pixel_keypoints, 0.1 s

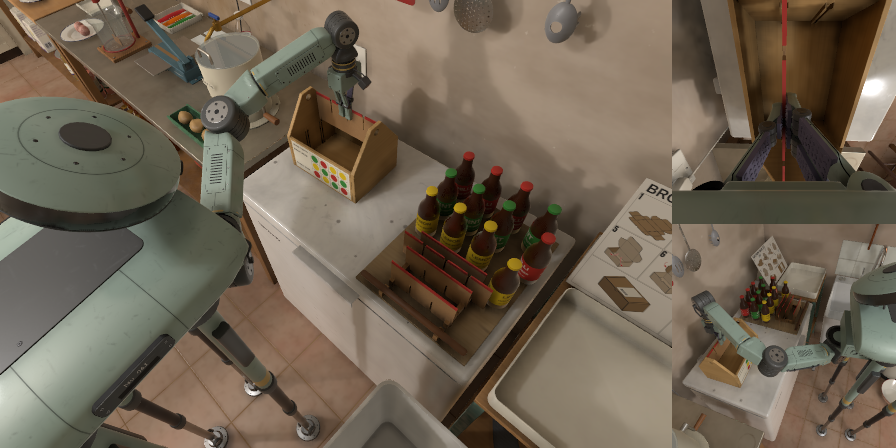R 33 -332 1166, 8 59 81, -68 63 -39, 2. Base. Camera 945, -8 -59 -81

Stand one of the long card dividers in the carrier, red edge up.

R508283510512334507509338510
